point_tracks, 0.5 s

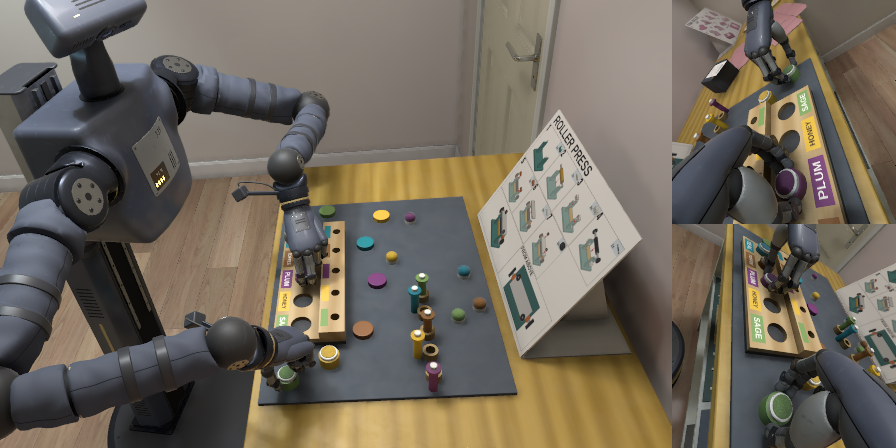R -86 260 1011, 8 79 61, 56 -55 63, 35, tips 15 21 124, 24 72 126, 6 72 126, -10 40 66, -22 39 60. L -66 100 1195, 10 79 61, -28 -56 78, 32, tips 14 -23 124, 24 -70 125, 6 -70 125, -10 -43 56, -22 -42 51. Base. Camera 848, -9 -79 -61
0: (275.6, 325.4, 0.937)
1: (275.8, 383.8, 0.993)
2: (295.3, 361.3, 1.028)
3: (0.015, 0.021, 0.124)
4: (0.024, 0.072, 0.126)
5: (0.006, 0.072, 0.126)
6: (-0.010, 0.040, 0.066)
7: (-0.022, 0.039, 0.060)
10: (294.5, 225.9, 1.122)
11: (299.9, 264.0, 1.215)
12: (305.8, 279.9, 1.175)
13: (0.014, -0.023, 0.124)
14: (0.024, -0.070, 0.125)
15: (0.006, -0.070, 0.125)
16: (-0.010, -0.043, 0.056)
17: (-0.022, -0.042, 0.051)
base: (0.000, 0.000, 0.000)

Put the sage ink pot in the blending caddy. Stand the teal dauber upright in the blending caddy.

0: (275.7, 325.5, 0.937)
1: (279.4, 379.8, 0.999)
2: (292.1, 365.1, 1.022)
3: (0.017, 0.041, 0.119)
4: (0.023, 0.063, 0.123)
5: (0.006, 0.063, 0.122)
6: (-0.010, 0.040, 0.063)
7: (-0.021, 0.039, 0.057)
10: (297.1, 216.4, 1.104)
11: (301.4, 254.5, 1.201)
12: (309.4, 273.0, 1.153)
13: (0.014, -0.018, 0.124)
14: (0.024, -0.074, 0.125)
15: (0.007, -0.075, 0.125)
16: (-0.010, -0.042, 0.058)
17: (-0.022, -0.041, 0.052)
